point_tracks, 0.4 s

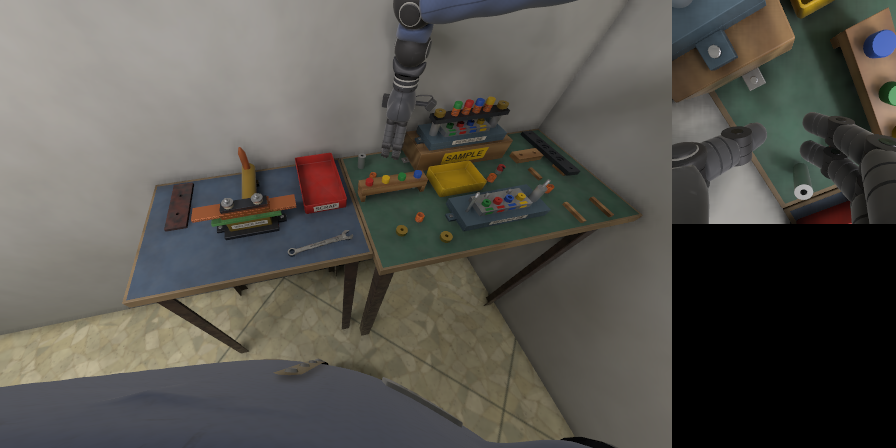R 173 -234 770, 2 59 81, -30 77 -56, 33, tips 0 -28 177, 15 27 178, -15 27 178. Base. Camera 554, 0 -60 -80
0: (399.3, 108.2, 0.673)
1: (393.4, 140.8, 0.785)
2: (390.3, 151.3, 0.755)
3: (0.000, -0.028, 0.177)
4: (0.015, 0.027, 0.178)
5: (-0.015, 0.027, 0.178)
base: (0.000, 0.000, 0.000)

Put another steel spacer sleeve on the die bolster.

0: (400.0, 108.0, 0.663)
1: (394.0, 140.8, 0.775)
2: (390.5, 151.5, 0.746)
3: (0.000, -0.029, 0.177)
5: (-0.015, 0.028, 0.178)
base: (0.000, 0.000, -0.001)
